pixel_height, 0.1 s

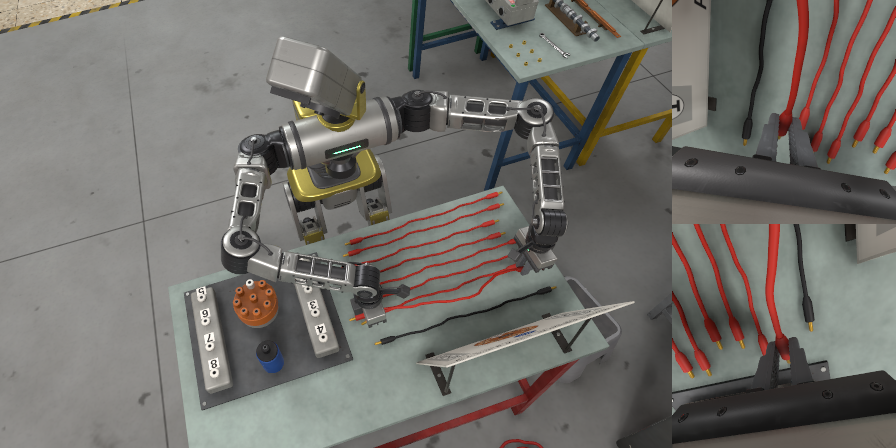R 16 1193 507, 7 100 1, 29 -1 -96, 14. L 428 1192 637, -7 100 -3, -31 0 95, 14. Base. Camera 1275, -6 83 56, 100 7 0

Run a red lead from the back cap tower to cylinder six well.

R362315097502505487486 L505266102495499512486 B500500500
